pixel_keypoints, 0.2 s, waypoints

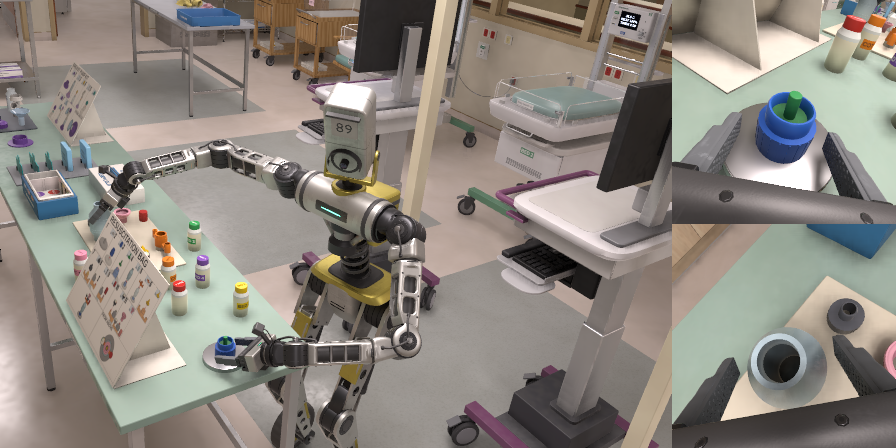R -788 -36 2172, -69 61 39, 9 -46 88, 92. L -281 335 1730, -87 4 50, 44 -38 81, 80. Base. Camera 1159, 10 -88 -46

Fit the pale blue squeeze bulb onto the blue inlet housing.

R283455504256499504270477503 L426688503400671503379700503 B500500500
